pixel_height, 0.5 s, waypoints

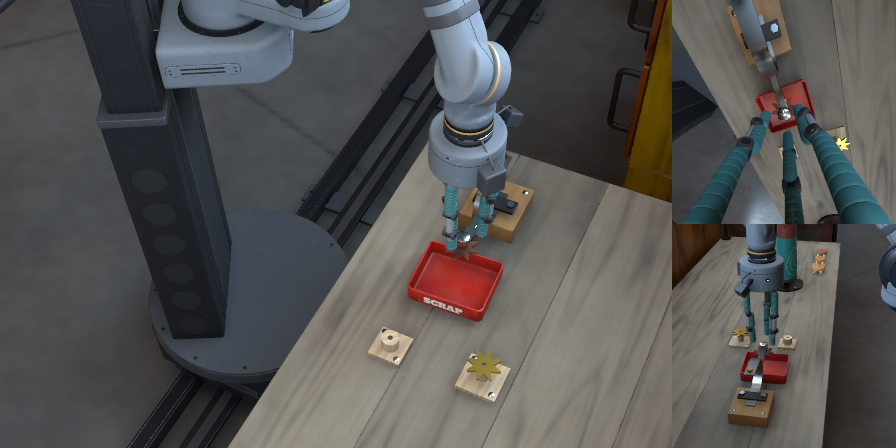R 111 1087 900, -1 100 1, 100 1 -7, 42. Base. Camera 1212, -5 76 64, 100 6 0

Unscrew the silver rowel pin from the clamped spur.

R461236103500500500492 B500500500
